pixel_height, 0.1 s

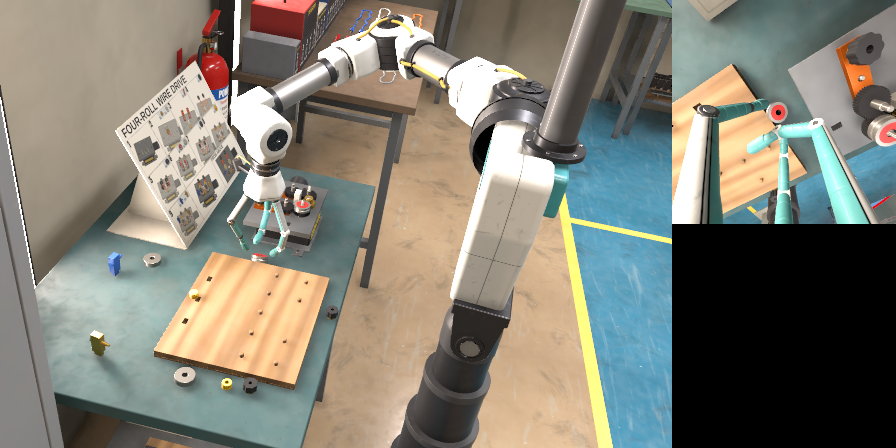R -56 874 1150, 2 100 8, 95 -4 32, 61, tips 0 -33 199, -39 -22 147, -29 17 199. Camera 918, 7 57 82, 99 -12 0

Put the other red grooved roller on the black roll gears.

R260248029500498500501t500501500i500500496m500500500
